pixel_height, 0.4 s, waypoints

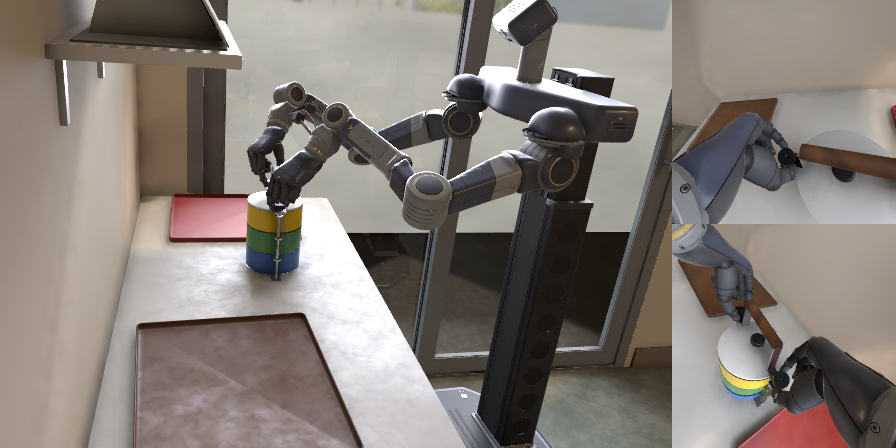R -122 509 1526, 19 97 -17, -66 0 -75, 13, tips 15 27 124, 15 67 125, 6 43 74, -10 40 66, -21 39 59. L -88 509 1362, -19 97 17, 66 0 75, 14, tips 16 -26 124, 16 -67 125, 7 -43 74, -10 -40 66, -21 -39 60. Base. Camera 706, 3 37 93, 100 -9 0

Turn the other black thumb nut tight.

R271180197500500500487t501507499i501494499m500500495r500500496l501500496 L279203197500500500486t500495500i500503500m500500496r500500495l501499496 B500500500
